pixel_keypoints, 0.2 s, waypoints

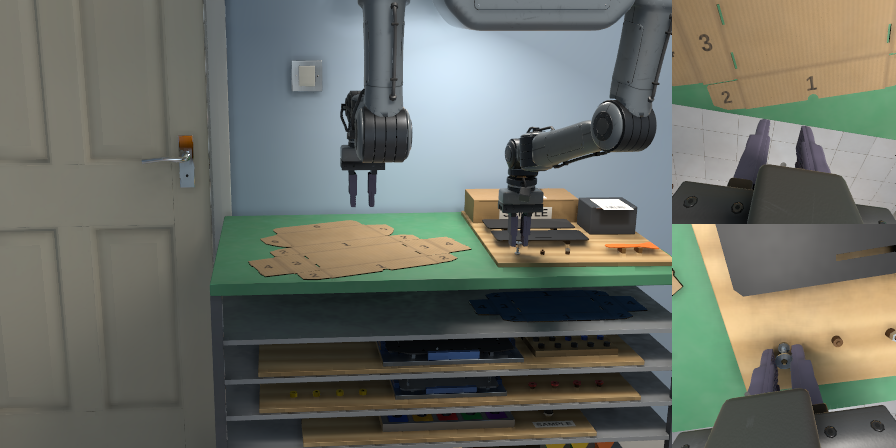R 431 39 1994, 0 97 26, 100 -2 6, 17. L 58 -52 1877, 0 97 25, 100 -2 6, 30. Base. Camera 1442, 0 -97 -25

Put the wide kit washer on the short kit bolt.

R683456502673530502686530502 L526384500 B500500500
